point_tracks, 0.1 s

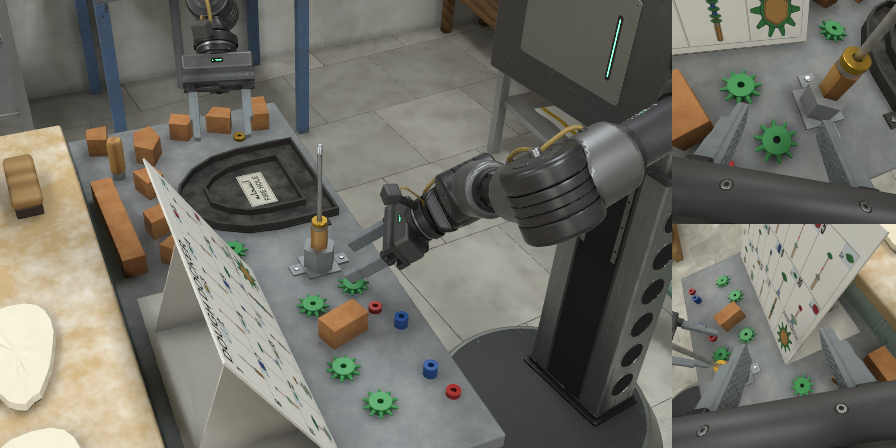R -175 -143 1359, 10 98 -20, -99 8 -12, 66. L 31 56 1413, -77 46 44, 8 -62 78, 66. Base. Camera 985, 2 -78 -62
0: (216.0, 57.1, 1.383)
1: (249.7, 128.4, 1.365)
2: (193.3, 131.9, 1.354)
10: (415.5, 223.8, 1.360)
11: (356.0, 240.7, 1.446)
12: (352.8, 275.9, 1.379)
base: (0.000, 0.000, 0.000)

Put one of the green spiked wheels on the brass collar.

0: (215.8, 57.3, 1.384)
1: (249.5, 128.5, 1.365)
2: (193.2, 132.1, 1.354)
10: (415.6, 227.9, 1.365)
11: (356.4, 244.5, 1.451)
12: (353.1, 279.7, 1.384)
